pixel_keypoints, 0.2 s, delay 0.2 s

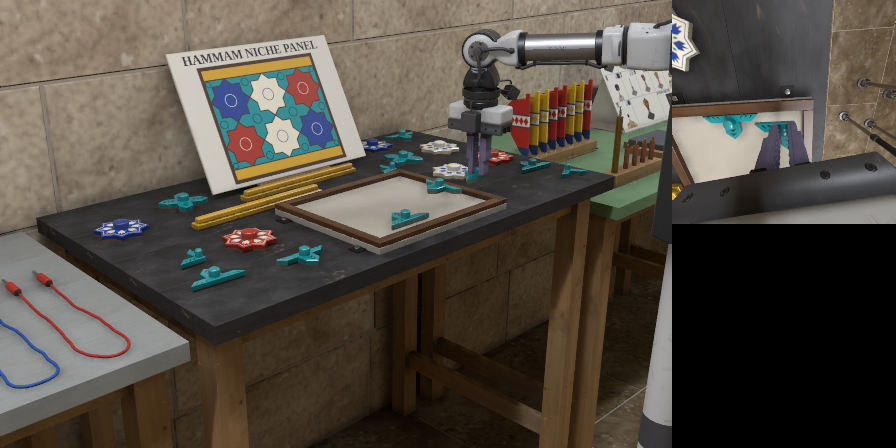R 271 -107 1528, 2 94 35, 78 20 -60, 12. Base. Camera 504, -2 -94 -34

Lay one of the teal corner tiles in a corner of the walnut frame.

R643331503634422501645425503
